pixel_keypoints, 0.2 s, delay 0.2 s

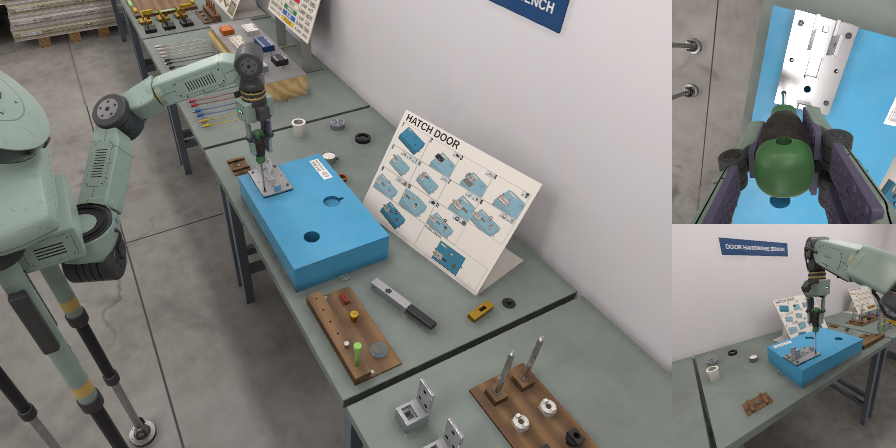R -210 -215 1413, 0 74 67, 77 -43 47, 30. Base. Camera 1042, 0 -74 -67

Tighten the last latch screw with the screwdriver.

R419324499420383505427381493 B500500500
